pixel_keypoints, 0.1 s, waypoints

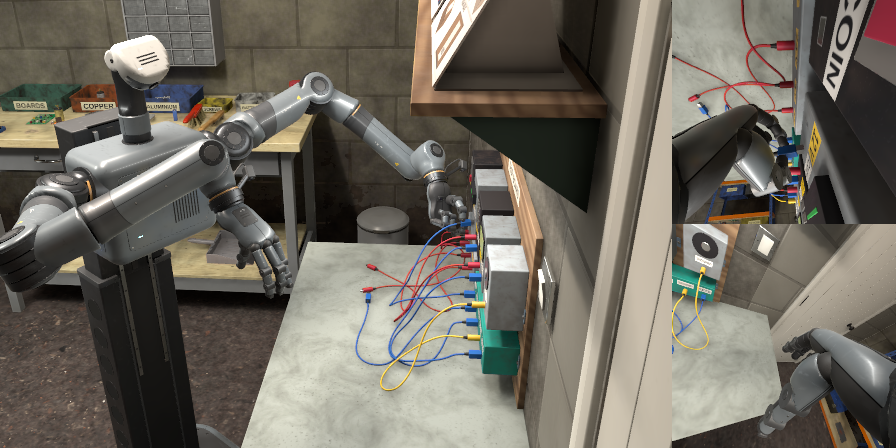R -138 91 1302, 3 89 45, 73 29 -62, 96, tips 17 -13 122, 29 106 123, 6 107 125, -18 107 121. L 321 2 1767, 43 45 -78, 22 -89 -39, 0, tips 15 -34 107, 25 -57 110, 6 -45 64, -14 -43 56. Base. Camera 1002, -3 -89 -45

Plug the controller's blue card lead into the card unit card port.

R420485499 L600469501627496502625503500t504490496i499510494m500500500r500500500 B500500500
